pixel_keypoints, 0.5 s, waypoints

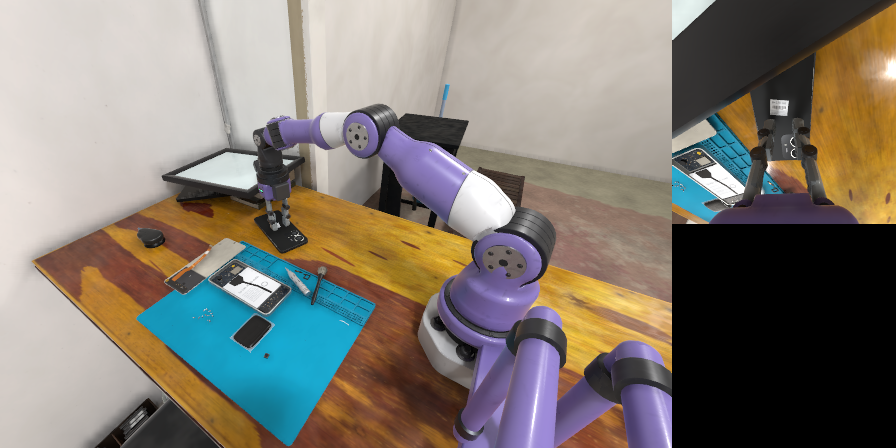R -137 -5 675, 0 81 59, 81 -34 47, 20. Camera 422, 0 -81 -59

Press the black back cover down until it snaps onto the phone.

R438434496435501508450492507
